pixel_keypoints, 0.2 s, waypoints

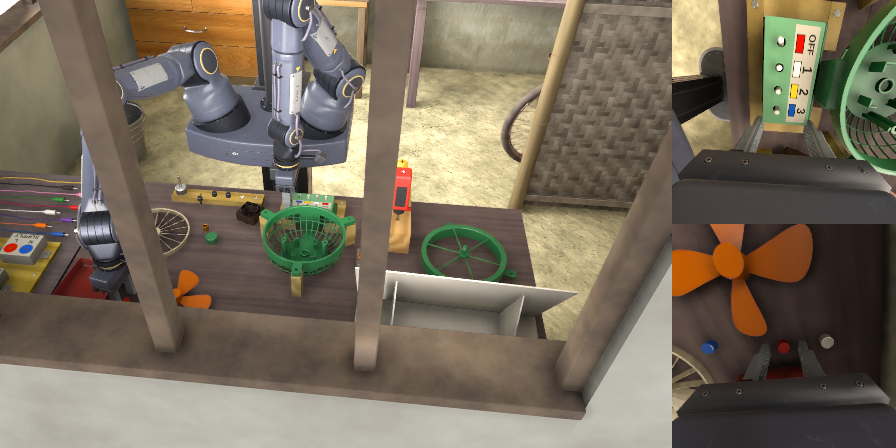R -497 172 1363, -1 73 68, -30 65 -70, 40. L -127 -66 1580, -1 74 68, -10 67 -73, 57. Base. Camera 1085, 1 -73 -68

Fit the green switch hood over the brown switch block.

R278559504298597504283625504 L451410500451474502455450498 B500500500
